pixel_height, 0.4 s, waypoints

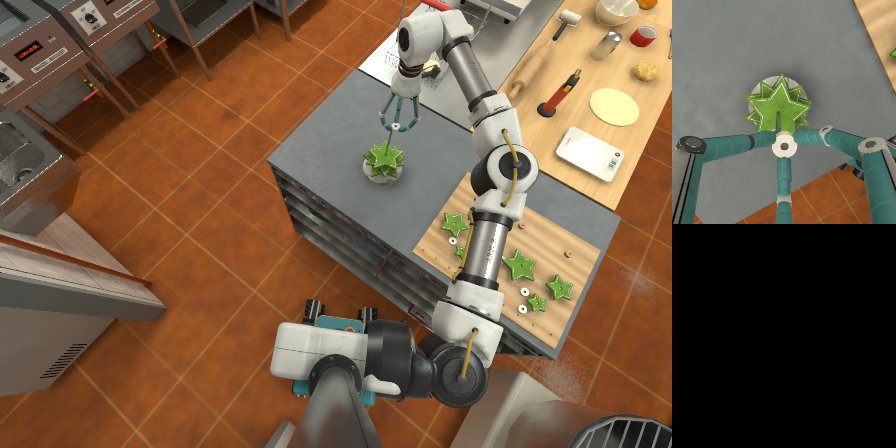R 183 769 621, 1 100 -3, -15 -3 -99, 22, tips 0 -16 199, 15 9 199, -15 9 200. Base. Camera 1027, 0 93 36, 100 0 0

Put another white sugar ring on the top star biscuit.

R388141167499500502485t500505498i493496498m507496498 B500500500
